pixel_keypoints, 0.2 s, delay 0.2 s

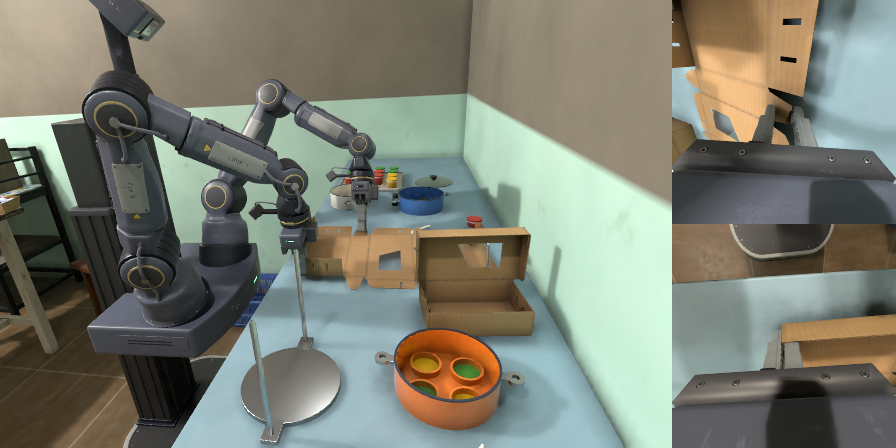R -78 99 896, 9 86 50, 13 -51 85, 2. L 72 10 1066, 0 100 -4, 16 4 99, 23. Base. Camera 457, -6 -92 -38

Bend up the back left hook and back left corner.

R459496500465566504467559497 L524429464525495480523496471 B500500500
